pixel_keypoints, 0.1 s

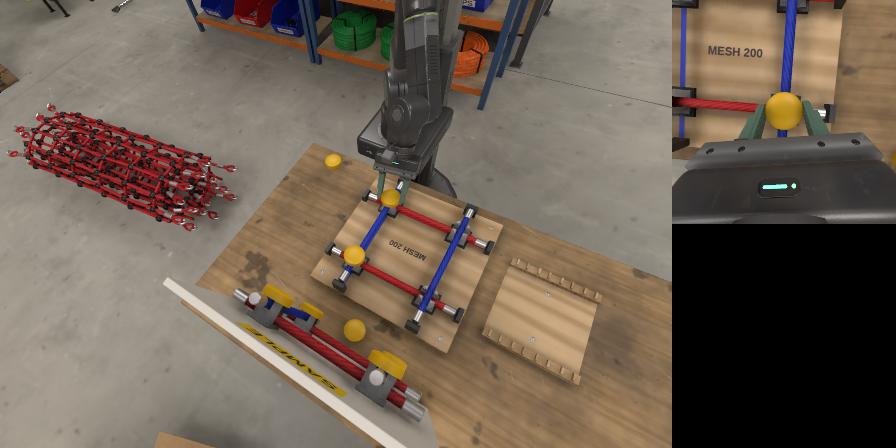R 152 -78 892, -7 82 57, -91 -28 30, 52. Base. Camera 817, -12 -51 -85

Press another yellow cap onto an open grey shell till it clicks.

R562395501569462498538450503 B500500500
